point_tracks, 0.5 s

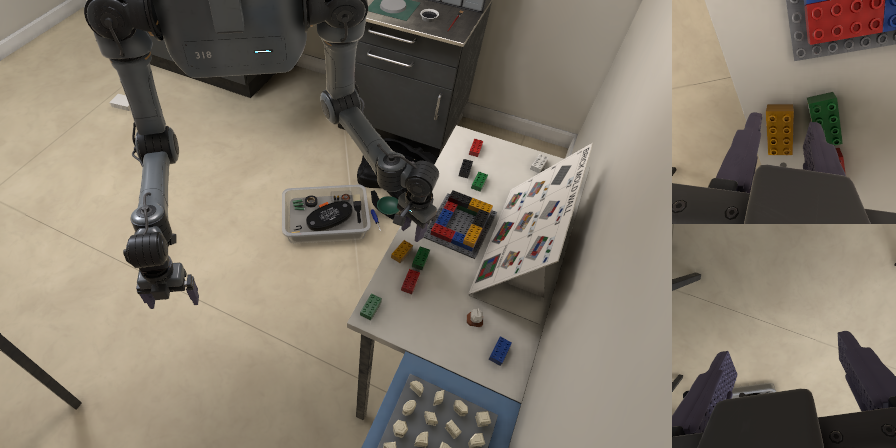R -392 183 1228, 1 62 79, -100 8 -5, 94. L 212 19 1404, 1 62 79, 65 59 -47, 40. Base. Camera 1193, -1 -62 -79
0: (158.5, 271.8, 1.134)
1: (196.4, 296.8, 1.231)
2: (148.6, 300.7, 1.225)
10: (416.9, 201.5, 1.310)
11: (419.8, 236.3, 1.390)
12: (404.0, 223.2, 1.419)
base: (0.000, 0.000, 0.000)

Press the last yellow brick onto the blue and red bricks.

0: (158.5, 271.8, 1.134)
1: (196.4, 296.8, 1.231)
2: (148.7, 300.7, 1.226)
10: (407.3, 210.0, 1.299)
11: (412.3, 243.2, 1.382)
12: (393.8, 232.4, 1.405)
